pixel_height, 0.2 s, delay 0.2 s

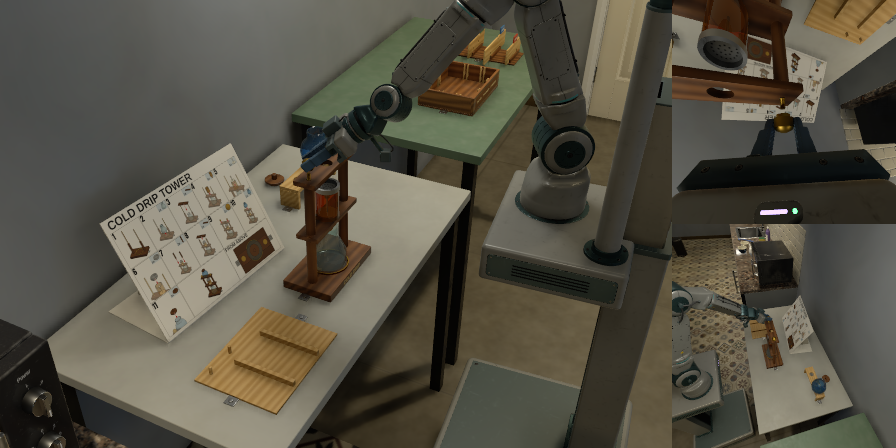R -69 820 1436, -78 63 5, -7 -1 -100, 27. Base. Camera 1167, -1 56 83, 100 1 0

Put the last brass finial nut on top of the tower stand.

R308161346500500500495 B500500500
